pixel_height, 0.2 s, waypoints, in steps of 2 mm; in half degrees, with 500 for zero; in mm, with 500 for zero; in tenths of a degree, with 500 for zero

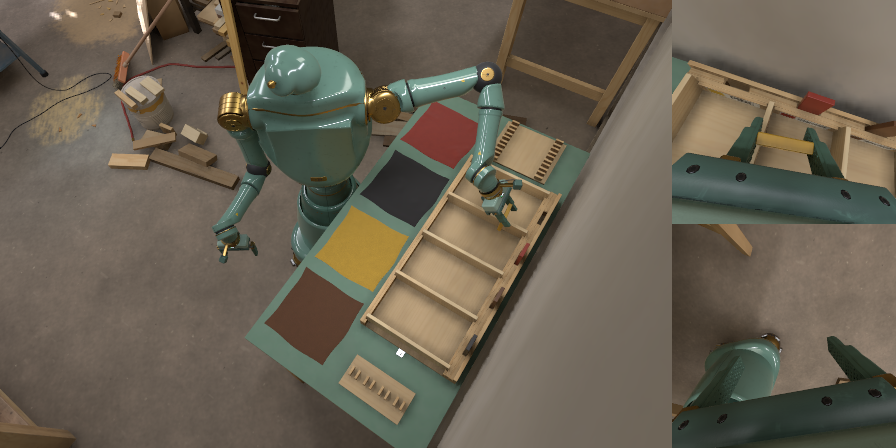R -533 1674 748, 0 100 0, -100 0 1, 110. L 438 1434 737, 54 78 -31, -48 -1 -88, 55. Base. Camera 2396, -8 89 45, 100 9 0

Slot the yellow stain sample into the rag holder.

R240252361500500500500 L508215482500500500490 B491505502
